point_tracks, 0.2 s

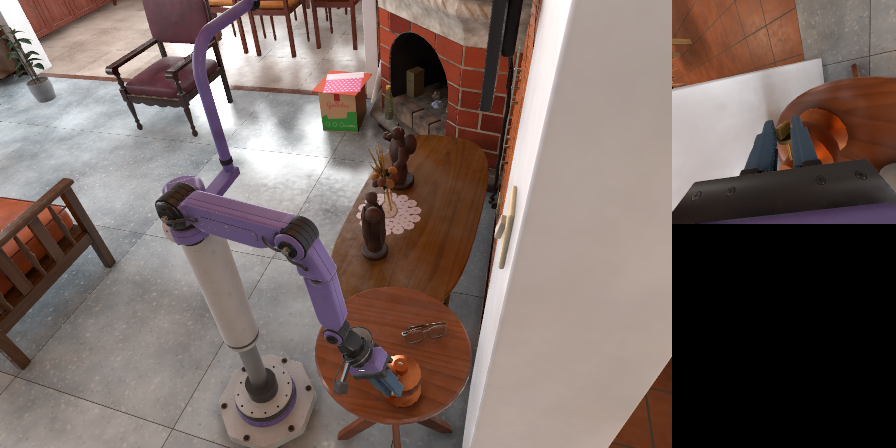R 133 389 1097, 61 72 33, -70 28 66, 22. Camera 1720, -10 -74 -67
0: (361.5, 356.4, 1.057)
1: (398.4, 387.8, 1.083)
2: (384.7, 388.6, 1.111)

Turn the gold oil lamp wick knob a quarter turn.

0: (356.3, 357.4, 1.069)
1: (397.4, 386.9, 1.084)
2: (385.9, 389.2, 1.111)
